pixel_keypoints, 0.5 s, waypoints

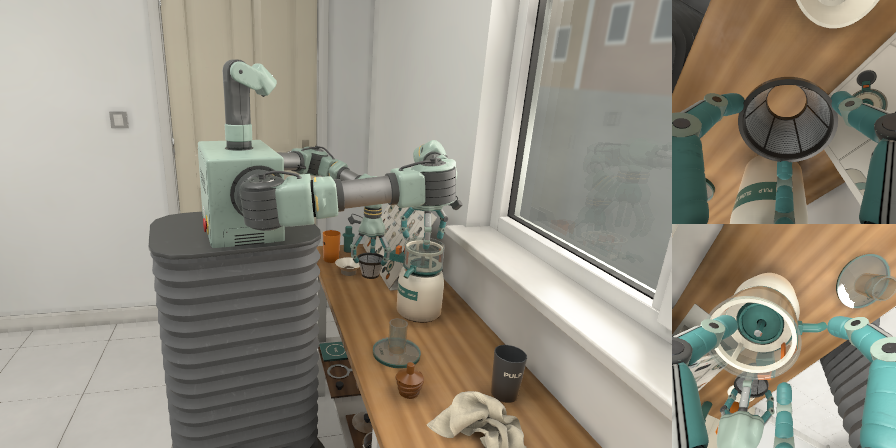R 257 39 1346, -1 95 33, -90 13 -42, 95, tips 0 -57 147, 47 27 147, -47 27 146. L 119 115 1580, -2 95 32, 18 -31 93, 90, tips 0 57 147, 44 -24 147, -45 -25 147. Base. Camera 740, 2 -95 -32

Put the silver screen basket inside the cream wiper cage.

R587479400596540399572547407t500515500i481489500m518489500 L541444462541491460539504466t500488500i481509497m518509497 B500500500
